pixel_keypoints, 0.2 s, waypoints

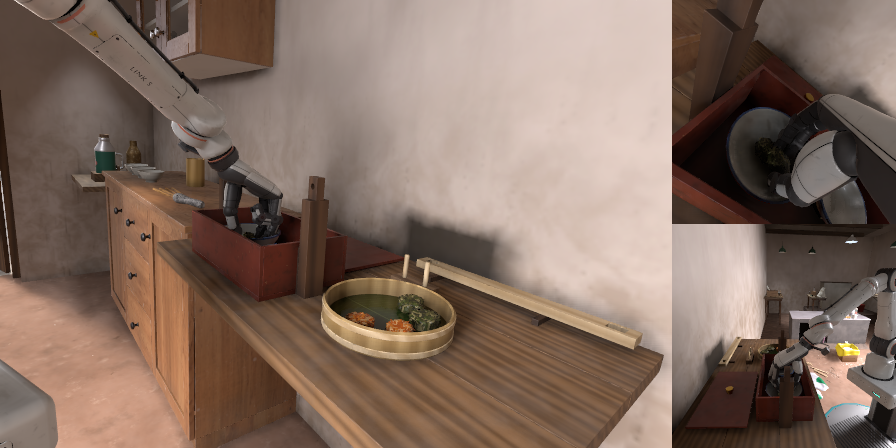R -204 32 919, -8 97 22, 74 -9 67, 32, tips 21 40 177, 34 94 178, 9 94 178, -14 57 94, -30 55 85. Base. Camera 307, 8 -97 -22

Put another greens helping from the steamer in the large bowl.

R415440499403518496424513501t500499500i500500500m500500500r500500500l500500500 B500500500
